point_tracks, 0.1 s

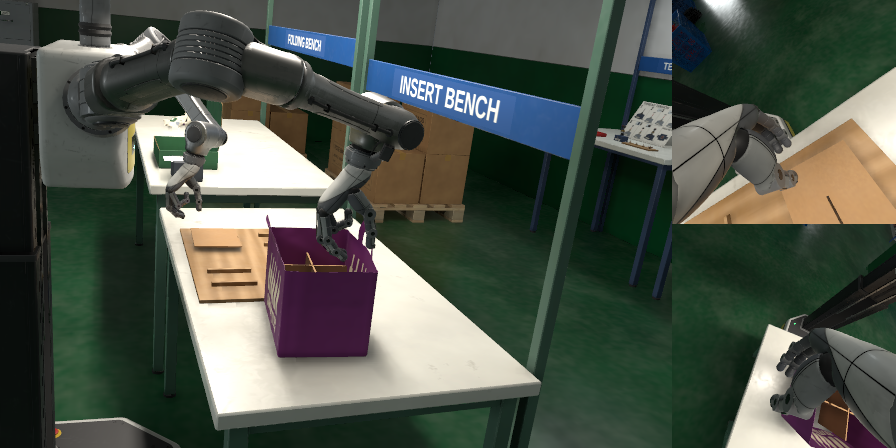R 35 41 1171, 33 89 30, -94 33 6, 36, tips 14 25 134, 26 77 135, 7 77 135, -11 43 71. L -438 -42 1954, 26 88 39, 91 -36 21, 36, tips 14 -24 134, 26 -76 135, 6 -76 135, -11 -44 71. Base. Camera 689, 10 -95 -29
0: (332.2, 184.8, 1.135)
1: (369.1, 240.7, 1.170)
2: (339.7, 250.9, 1.173)
3: (0.014, 0.025, 0.134)
4: (0.026, 0.077, 0.135)
5: (0.007, 0.077, 0.135)
6: (-0.011, 0.043, 0.071)
10: (174.2, 172.4, 1.907)
11: (197.4, 205.7, 1.959)
12: (179.6, 212.3, 1.948)
13: (0.014, -0.024, 0.134)
14: (0.026, -0.076, 0.135)
15: (0.006, -0.076, 0.135)
16: (-0.011, -0.044, 0.071)
base: (0.000, 0.000, 0.000)

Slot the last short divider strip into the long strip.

0: (332.9, 184.8, 1.138)
1: (369.7, 240.8, 1.171)
2: (340.2, 251.0, 1.175)
3: (0.014, 0.024, 0.134)
5: (0.007, 0.076, 0.135)
10: (171.9, 172.9, 1.914)
11: (195.1, 206.2, 1.966)
12: (177.4, 212.7, 1.955)
